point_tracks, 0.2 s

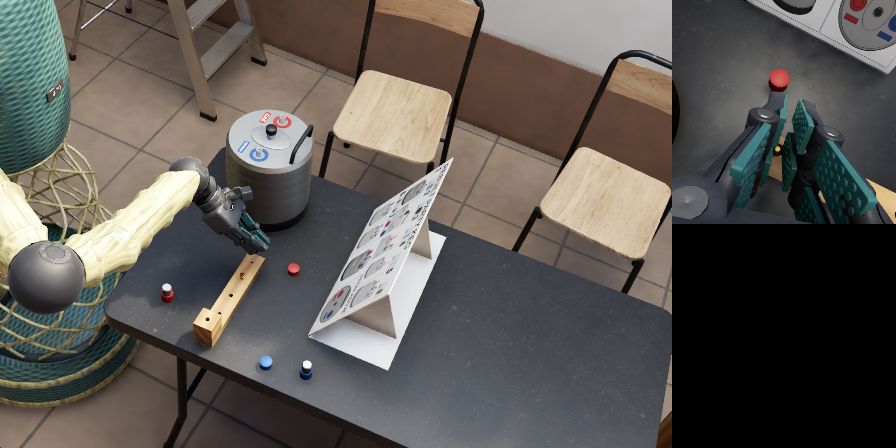R -181 44 1834, 57 62 55, -19 74 -64, 9. Camera 1535, 10 -64 -76
0: (221.0, 209.0, 1.768)
1: (256.6, 237.4, 1.843)
2: (253.4, 247.1, 1.824)

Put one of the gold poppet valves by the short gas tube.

0: (217.4, 191.1, 1.736)
1: (253.4, 220.8, 1.811)
2: (251.6, 227.6, 1.798)
